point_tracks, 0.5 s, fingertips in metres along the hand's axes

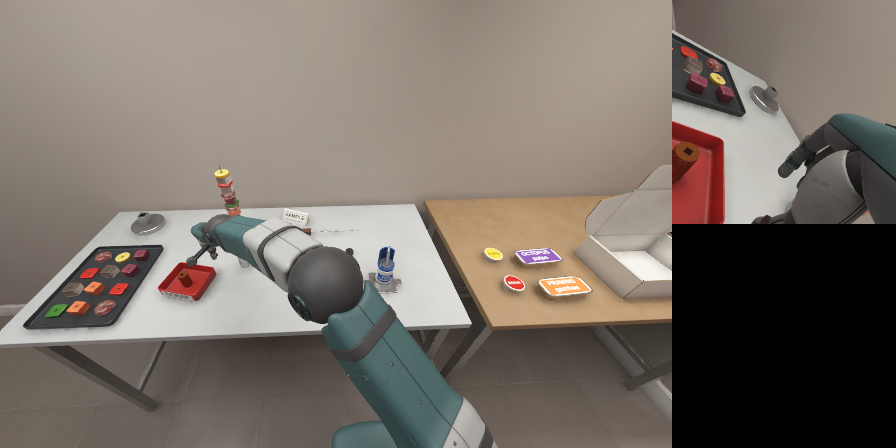R -391 78 765, -20 62 76, -70 -63 33, 28, tips 15 17 125, 15 77 125, 7 44 74. Base. Camera 1474, 0 -76 -65
0: (198.6, 224.4, 0.673)
1: (211.5, 253.7, 0.757)
2: (203.1, 243.3, 0.773)
3 thumb: (0.015, 0.017, 0.125)
4 index: (0.015, 0.077, 0.125)
5 middle: (0.007, 0.044, 0.074)
base: (0.000, 0.000, 0.000)

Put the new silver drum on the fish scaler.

0: (225.1, 216.3, 0.728)
1: (238.5, 248.7, 0.795)
2: (231.9, 240.3, 0.822)
